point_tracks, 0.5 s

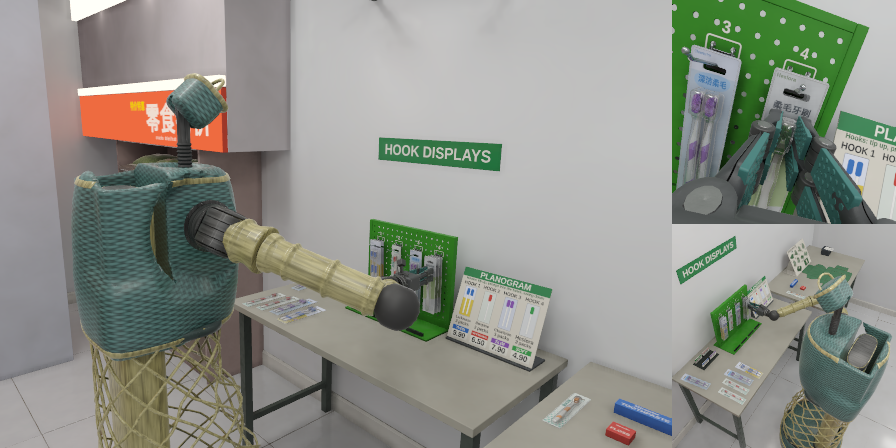R 342 190 1863, 74 -16 65, 67 16 -72, 16. Base. Camera 798, 2 -98 -21
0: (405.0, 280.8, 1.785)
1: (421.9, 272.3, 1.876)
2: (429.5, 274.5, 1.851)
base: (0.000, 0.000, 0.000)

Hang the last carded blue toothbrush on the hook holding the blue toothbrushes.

0: (405.1, 281.1, 1.786)
1: (419.8, 271.8, 1.884)
2: (431.7, 275.4, 1.844)
